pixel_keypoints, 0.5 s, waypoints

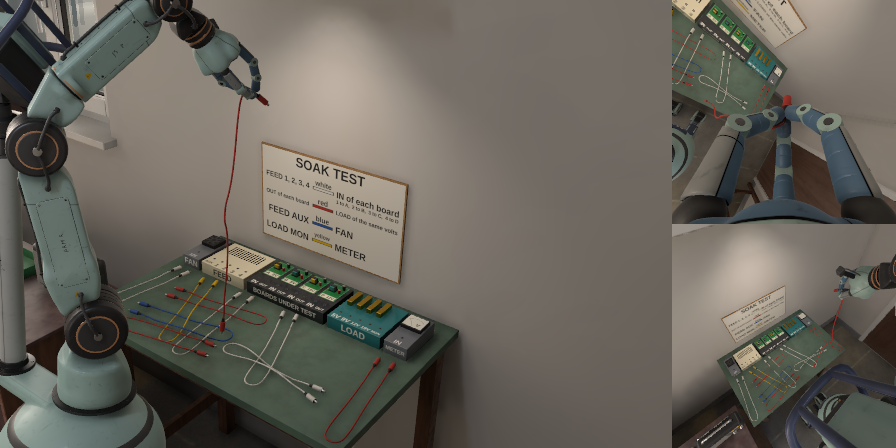R -173 -270 1429, 50 52 69, 83 -5 -56, 1, tips 0 -8 146, 9 5 147, -7 4 146. Base. Camera 1131, 3 -89 -45

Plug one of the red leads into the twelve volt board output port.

R367239489402302489408301491t500502499i496498498m503499499 B520496500
